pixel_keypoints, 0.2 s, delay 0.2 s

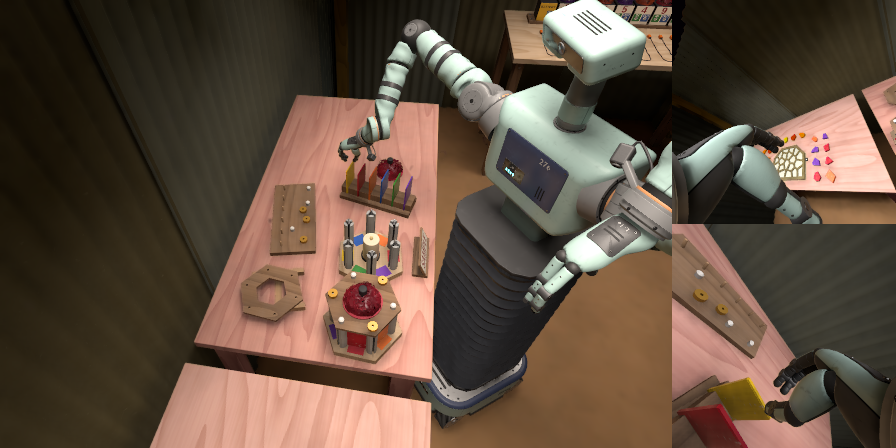R 49 -229 1471, 8 45 89, -95 -24 21, 18, tips 13 24 105, 20 55 105, 6 55 105. L 285 76 528, 3 66 75, 90 -35 27, 81, tips 13 10 103, 18 -89 104, 3 -90 105. Base. Camera 1987, -3 -65 -76

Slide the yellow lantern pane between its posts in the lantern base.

R510375510519408508507403511t500500500i500500500m500500500 L767495500 B500500500
